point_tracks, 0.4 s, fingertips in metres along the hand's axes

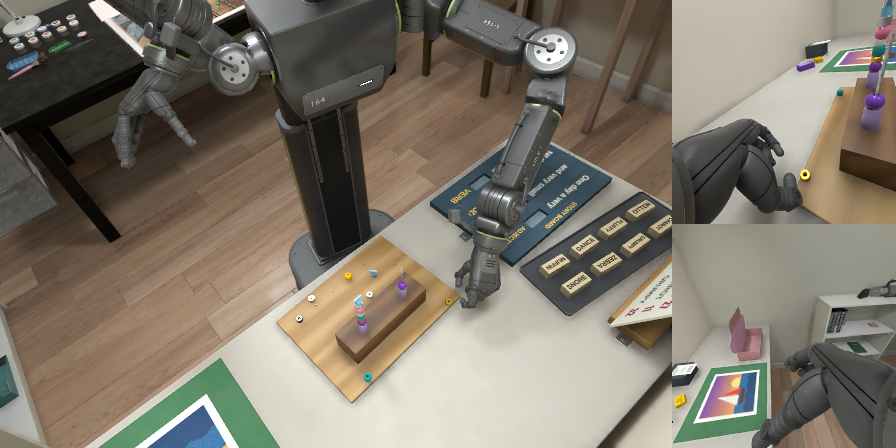R -263 -108 696, 29 94 19, -96 29 2, 81, tips 13 -10 103, 18 89 104, 3 90 105, -11 90 102, -24 88 86. L 250 144 956, -31 61 72, -5 -77 63, 14, tips 14 -20 91, 14 -58 92, 5 -37 62, -8 -33 55, -18 -33 49. Base. Camera 906, -13 -62 -77
0: (126.5, 68.6, 0.673)
1: (189.1, 139.7, 0.694)
2: (124.6, 159.9, 0.697)
3 thumb: (0.013, -0.010, 0.103)
4 index: (0.018, 0.089, 0.104)
5 middle: (0.003, 0.090, 0.105)
6 ring: (-0.011, 0.090, 0.102)
7 little: (-0.024, 0.088, 0.086)
10: (490.8, 260.8, 0.869)
11: (456.4, 286.5, 0.967)
12: (459.9, 301.1, 0.945)
13 thumb: (0.014, -0.020, 0.091)
14 index: (0.014, -0.058, 0.092)
15 middle: (0.005, -0.037, 0.062)
16 ring: (-0.008, -0.033, 0.055)
17 little: (-0.018, -0.033, 0.049)
base: (0.000, 0.000, 0.000)

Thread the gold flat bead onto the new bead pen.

0: (126.5, 68.4, 0.674)
1: (189.2, 139.5, 0.695)
2: (124.6, 159.6, 0.697)
10: (491.5, 263.4, 0.874)
11: (457.7, 288.4, 0.973)
12: (461.1, 303.2, 0.951)
13 thumb: (0.015, -0.020, 0.091)
17 little: (-0.018, -0.033, 0.050)
